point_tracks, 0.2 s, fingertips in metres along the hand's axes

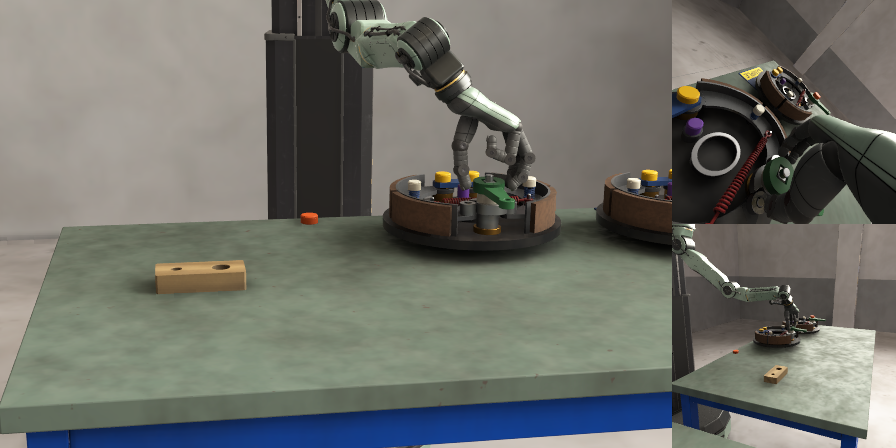R 263 -76 1823, 0 99 16, 99 -2 15, 61, tips 19 16 148, 31 97 150, 8 96 150, -13 50 71. Base. Camera 1349, 0 -97 -26
0: (489.5, 108.6, 1.804)
1: (465.0, 179.1, 1.817)
2: (510.6, 178.2, 1.829)
3 thumb: (0.019, 0.016, 0.148)
4 index: (0.031, 0.097, 0.150)
5 middle: (0.008, 0.096, 0.150)
6 ring: (-0.013, 0.050, 0.071)
base: (0.000, 0.000, 0.000)

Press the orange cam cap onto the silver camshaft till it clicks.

0: (489.6, 108.1, 1.803)
1: (464.6, 178.5, 1.817)
2: (511.1, 177.7, 1.829)
3 thumb: (0.019, 0.015, 0.148)
4 index: (0.031, 0.098, 0.150)
5 middle: (0.008, 0.098, 0.149)
6 ring: (-0.013, 0.050, 0.077)
